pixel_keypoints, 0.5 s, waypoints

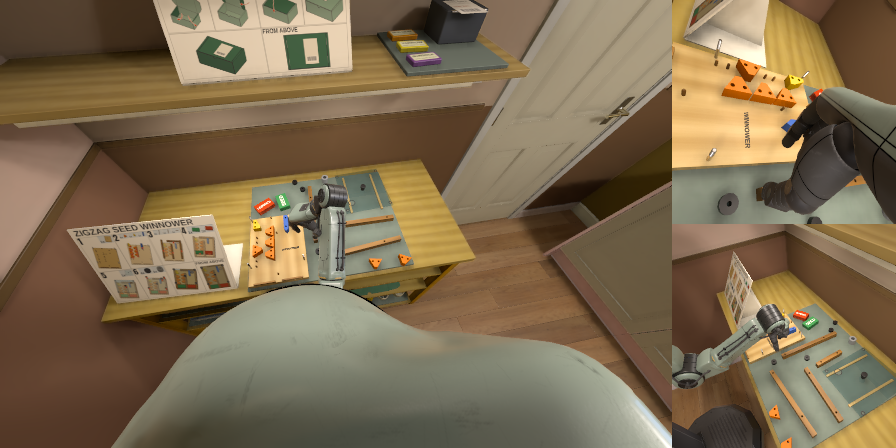R -114 33 855, 7 57 82, -92 -29 28, 34, tips 19 19 148, 19 93 150, 8 52 89, -13 48 80. Base. Head -20 57. Camera 830, 0 -55 -84

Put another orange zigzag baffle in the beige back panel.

R501499469507535462497517482t500500500i500500500m500500500r500500500 B500500500
